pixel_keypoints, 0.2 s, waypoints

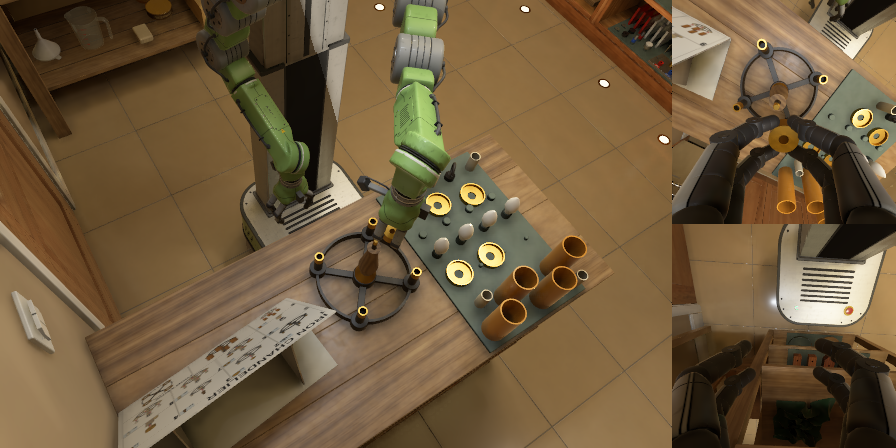R -132 -46 1527, -8 48 87, 80 -50 35, 70, tips 18 -43 147, 18 43 147, -18 43 147, -18 -43 147. L 112 15 1053, -8 46 88, 45 -77 44, 7, tips 19 10 147, 18 -13 146, -18 -12 147, -18 12 146. Base. Camera 2029, 8 -47 -88

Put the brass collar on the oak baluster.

R454442500440487499467463501t500500500i500500500m500500500r500500500 L561477511553516508548527511t500492496i500509496m500510496r500491496 B500500500
